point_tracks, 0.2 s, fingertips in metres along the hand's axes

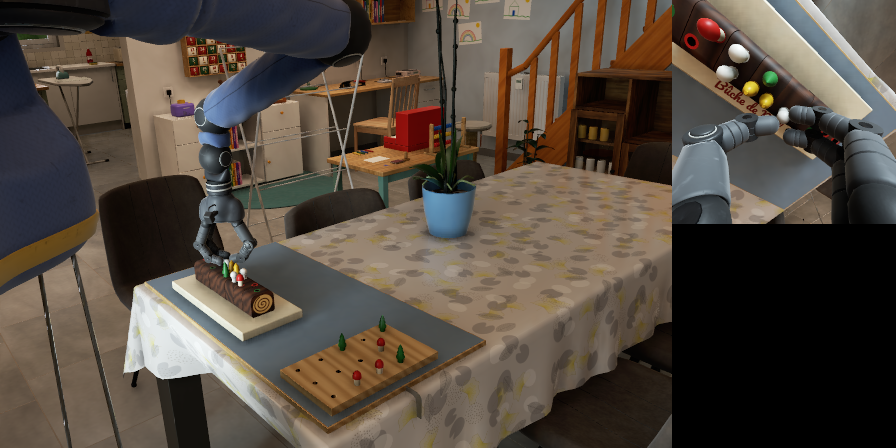R -266 93 1468, 5 94 34, -96 -5 27, 7, tips 0 -17 159, 15 15 161, -15 10 159. Camera 670, -4 -94 -34
0: (221.5, 214.7, 1.427)
1: (232.0, 261.1, 1.464)
2: (222.0, 260.4, 1.471)
3 thumb: (0.000, -0.017, 0.159)
4 index: (0.015, 0.015, 0.161)
5 middle: (-0.015, 0.010, 0.159)

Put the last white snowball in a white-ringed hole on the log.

0: (221.4, 213.3, 1.426)
1: (234.4, 259.9, 1.461)
2: (219.3, 258.9, 1.472)
3 thumb: (0.000, -0.024, 0.159)
4 index: (0.015, 0.023, 0.161)
5 middle: (-0.015, 0.021, 0.160)
